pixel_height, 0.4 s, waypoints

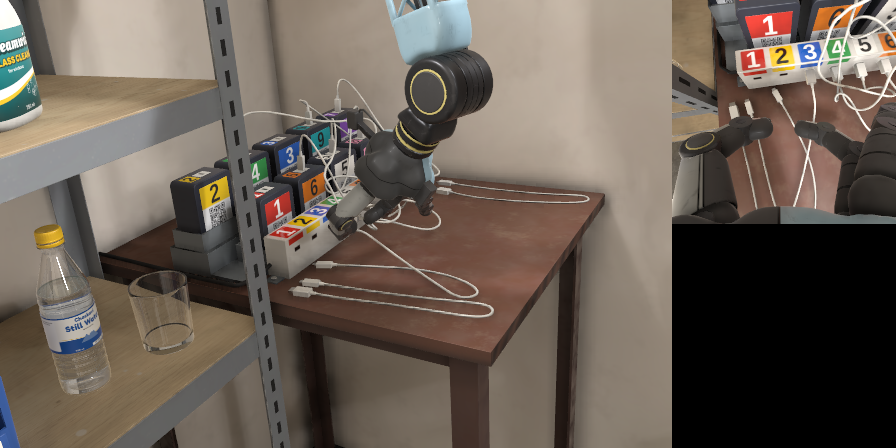R -3 401 986, -45 79 41, 69 2 72, 26, tips 0 -26 158, 30 122 159, 0 23 160, -30 125 157. Base. Camera 484, -3 37 93, 100 9 0

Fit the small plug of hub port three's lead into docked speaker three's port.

R340243047493518471499t500500500i500504496m500501500r500500500 B500500500
